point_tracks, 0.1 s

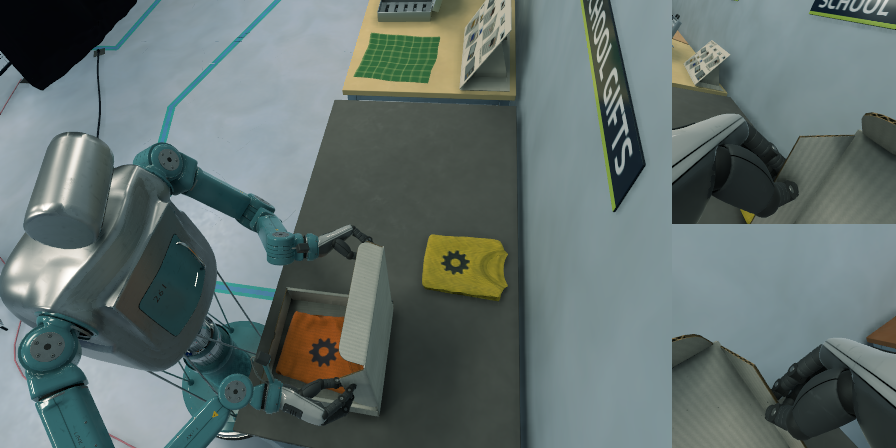R 22 335 917, 81 -27 52, 56 64 -53, 0, tips 17 41 123, 24 56 127, 4 54 125. L 88 79 1078, 84 54 -6, -51 75 -42, 0, tips 13 -43 122, 20 -54 126, 4 -55 127. Base. Camera 1230, -13 -56 -82
0: (295.7, 414.3, 0.855)
1: (342.7, 381.4, 0.923)
2: (348.2, 389.5, 0.912)
3: (0.017, 0.041, 0.123)
4: (0.024, 0.056, 0.127)
5: (0.004, 0.054, 0.125)
10: (329.8, 228.6, 1.085)
11: (369.3, 258.6, 1.074)
12: (373.2, 252.2, 1.083)
13: (0.013, -0.043, 0.122)
14: (0.020, -0.054, 0.126)
15: (0.004, -0.055, 0.127)
base: (0.000, 0.000, 0.000)

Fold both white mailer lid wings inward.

0: (296.9, 411.3, 0.857)
1: (342.9, 377.6, 0.926)
2: (348.6, 385.5, 0.916)
3: (0.014, 0.062, 0.113)
4: (0.020, 0.038, 0.119)
5: (0.004, 0.050, 0.124)
10: (329.9, 230.3, 1.082)
11: (369.0, 261.2, 1.071)
12: (373.1, 254.8, 1.080)
13: (0.018, -0.059, 0.116)
14: (0.020, -0.035, 0.118)
15: (0.005, -0.045, 0.122)
